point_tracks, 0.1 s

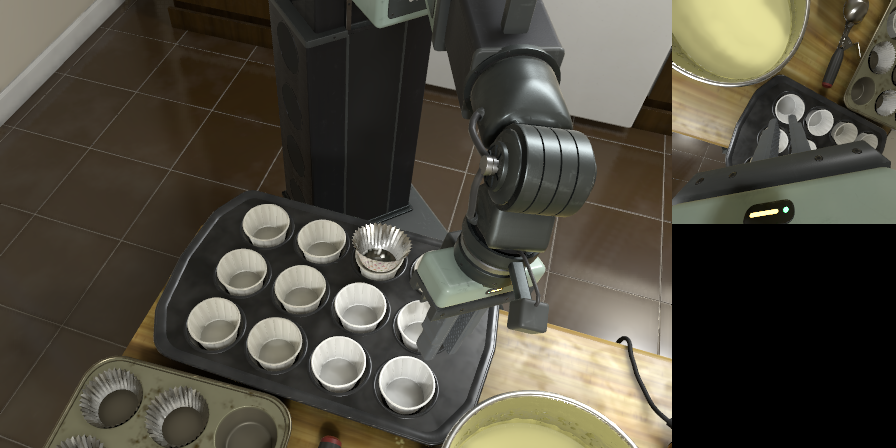R 111 127 675, -18 66 73, -92 16 -37, 17. Camera 729, 0 -62 -78
0: (476.9, 274.5, 0.587)
1: (452.9, 337.2, 0.681)
2: (423.1, 345.1, 0.668)

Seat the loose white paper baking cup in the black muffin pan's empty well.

0: (477.3, 270.5, 0.581)
1: (454.0, 334.1, 0.676)
2: (423.8, 342.1, 0.662)
